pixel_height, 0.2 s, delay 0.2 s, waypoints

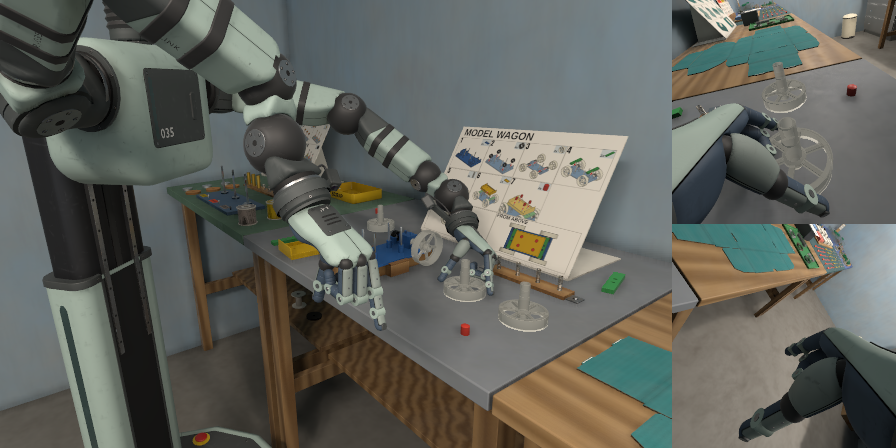R 4 232 456, 0 100 -1, 69 0 -72, 60, tips 12 -11 103, 13 86 105, 6 37 62, -9 34 55. L 228 356 775, -40 80 -45, -74 0 67, 60, tips 13 11 103, 13 -88 104, 5 -36 62, -8 -34 55. Base. Camera 374, -1 28 96, 100 4 0

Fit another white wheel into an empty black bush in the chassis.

R348306142500500500500t500500500i500502499m500500500r500500500 L465283019500500500492t500493501i500503501m501500500r500500500 B500500500
